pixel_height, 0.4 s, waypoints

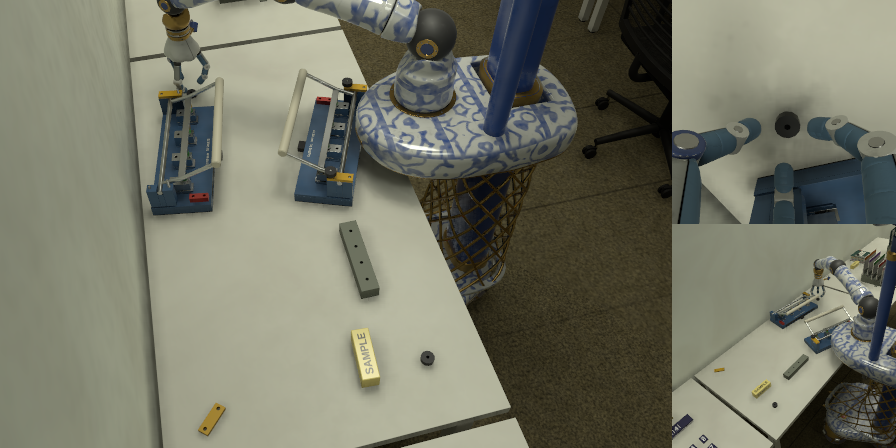R -408 1104 1375, -3 100 0, 74 3 -67, 46, tips 0 -31 146, 27 16 147, -26 15 146. Base. Camera 1158, 0 78 62, 100 0 0

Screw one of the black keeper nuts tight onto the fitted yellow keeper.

R190090019500500500501t500500500i500500499m500500500
